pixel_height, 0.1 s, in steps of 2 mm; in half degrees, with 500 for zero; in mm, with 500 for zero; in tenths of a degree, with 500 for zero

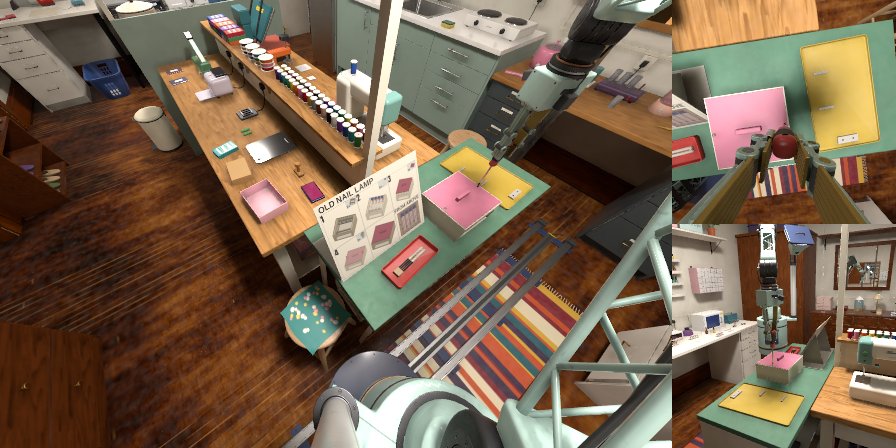R 567 492 622, 0 100 0, 95 0 31, 31. Base. Camera 1565, 0 84 55, 100 0 0

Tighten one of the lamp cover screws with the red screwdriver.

R504149537500459500469 B500500500
